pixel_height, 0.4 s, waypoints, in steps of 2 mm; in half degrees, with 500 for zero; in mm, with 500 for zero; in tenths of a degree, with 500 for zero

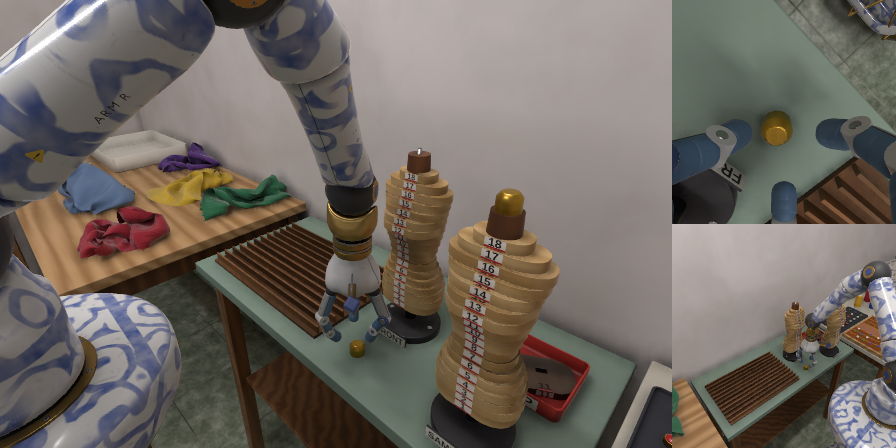R 13 451 519, -1 100 0, -84 -1 55, 47, tips 0 -32 147, 28 16 147, -27 16 147. Base. Camera 1275, -2 44 90, 100 4 0

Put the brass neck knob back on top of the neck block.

R356340394500498499501i500500500m500500500 B500500500
